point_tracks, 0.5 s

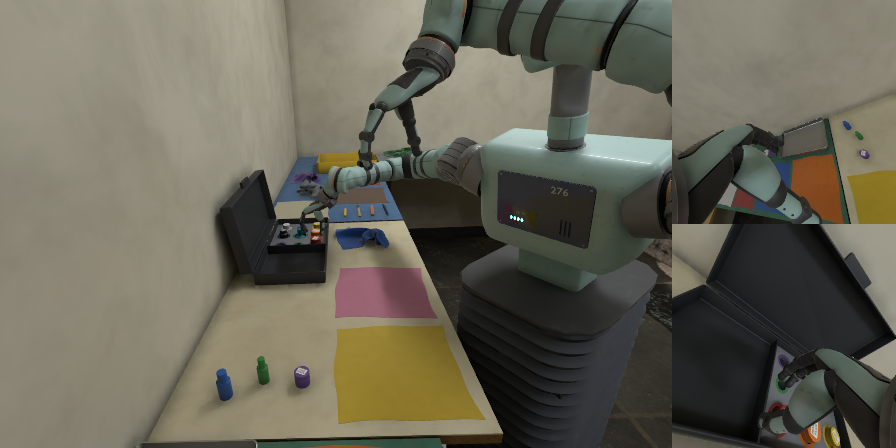R -76 23 1160, 4 92 38, -93 -10 35, 45, tips 13 10 105, 18 68 106, 3 68 105. L 78 -97 492, 5 93 38, 82 -25 51, 81, tips 13 10 103, 18 -89 104, 3 -90 105. Base. Camera 548, -4 -93 -38
0: (309.5, 195.4, 1.114)
1: (321.1, 231.0, 1.148)
2: (303.1, 228.9, 1.171)
3: (0.013, 0.010, 0.105)
4: (0.018, 0.068, 0.106)
5: (0.003, 0.068, 0.105)
10: (392.1, 60.0, 0.447)
11: (416.2, 149.0, 0.518)
12: (362.8, 159.7, 0.467)
13: (0.013, 0.010, 0.103)
14: (0.018, -0.089, 0.104)
15: (0.003, -0.090, 0.105)
base: (0.000, 0.000, 0.000)

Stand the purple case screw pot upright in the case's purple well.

0: (307.2, 208.0, 1.005)
1: (320.9, 246.0, 1.045)
2: (299.4, 245.5, 1.055)
10: (392.3, 60.0, 0.447)
11: (416.3, 149.0, 0.518)
12: (362.9, 159.6, 0.467)
